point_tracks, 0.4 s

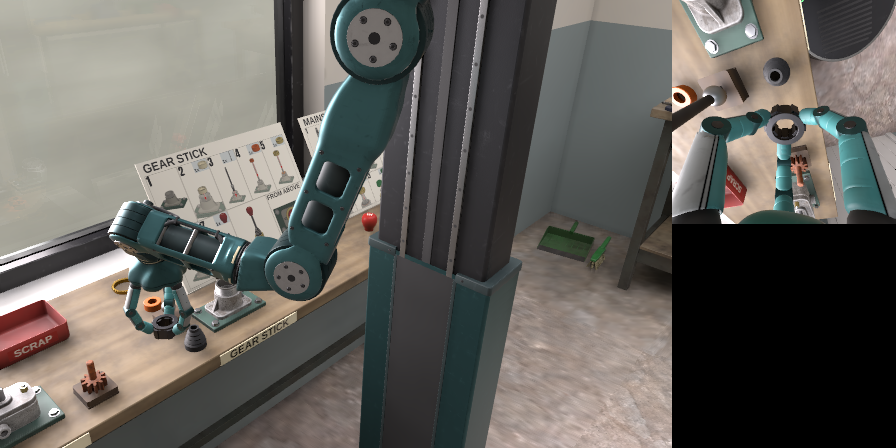R -310 177 1066, -2 88 47, 0 47 -89, 40, tips 0 -27 152, 25 15 152, -24 14 152. Base. Camera 739, 2 -89 -46
0: (156.2, 263.9, 1.010)
1: (168.1, 310.5, 1.092)
2: (159.7, 330.6, 1.039)
3: (0.000, -0.027, 0.152)
4: (0.025, 0.015, 0.152)
5: (-0.024, 0.014, 0.152)
base: (0.000, 0.000, 0.000)

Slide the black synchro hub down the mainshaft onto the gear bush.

0: (182.4, 213.8, 1.024)
1: (193.4, 265.8, 1.099)
2: (184.7, 278.7, 1.060)
3: (0.000, -0.009, 0.145)
4: (0.004, 0.002, 0.142)
5: (-0.004, 0.003, 0.143)
